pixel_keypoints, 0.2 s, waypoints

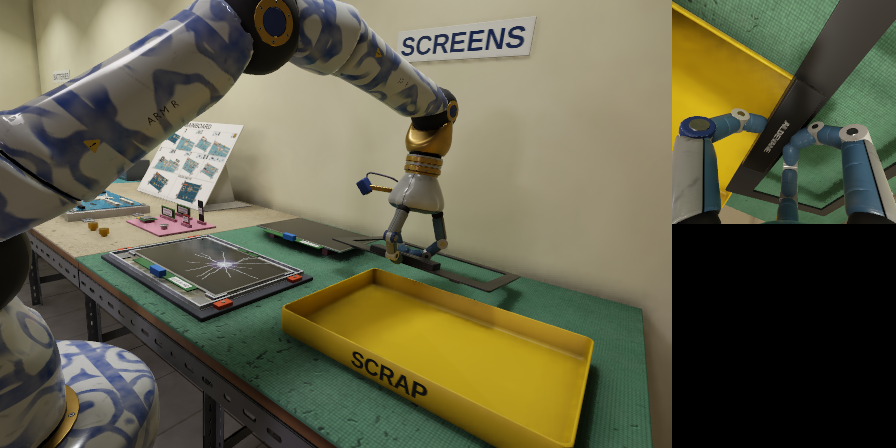R 117 64 630, -16 98 14, 61 -1 79, 22, tips 0 -28 133, 6 13 127, -7 13 127. Base. Camera 247, 8 -97 -23

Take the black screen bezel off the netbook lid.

R579455501562559510569556492t500525484i489484485m512484485
